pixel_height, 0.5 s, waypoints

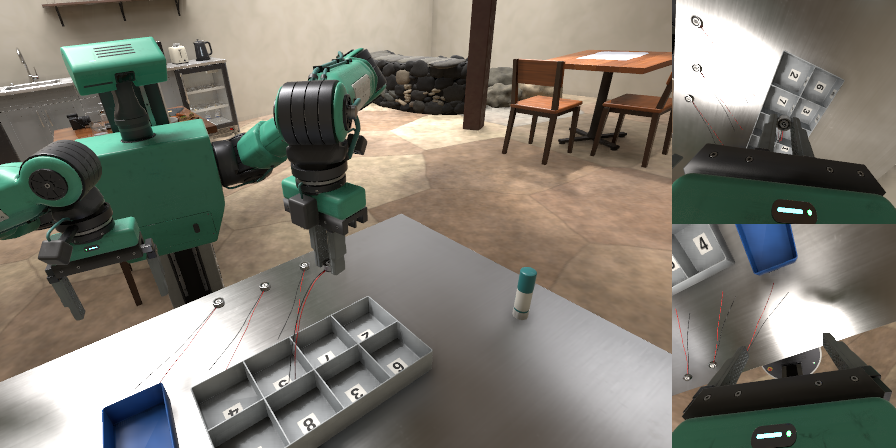R -365 362 461, 0 100 0, -93 0 -37, 110. L -36 312 450, 0 100 1, 72 1 -69, 21. Camera 494, -4 49 87, 100 9 0

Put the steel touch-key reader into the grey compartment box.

R121297131500500500500 L304306134487542501479
